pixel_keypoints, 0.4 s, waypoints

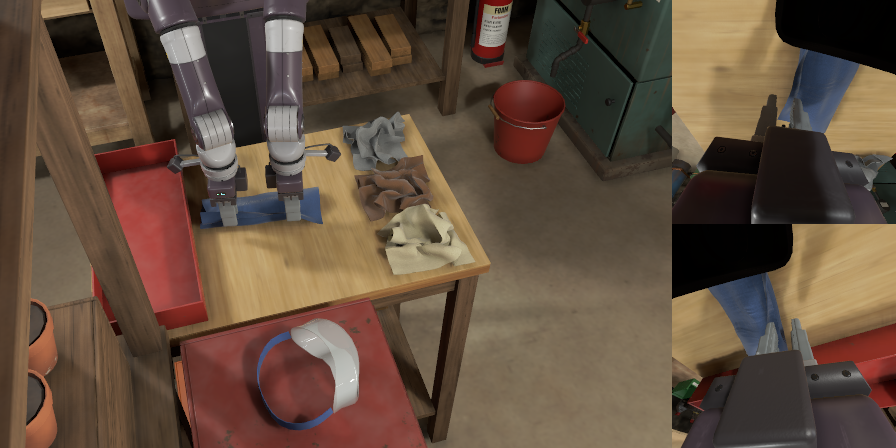R -216 -19 1420, 3 68 74, 7 73 -68, 22. L -87 -29 1422, 3 68 73, -7 -73 68, 22. Base. Camera 1874, -3 -68 -74

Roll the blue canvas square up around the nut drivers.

R384425495394477497393505491 L452418497456471498457498492 B500500500
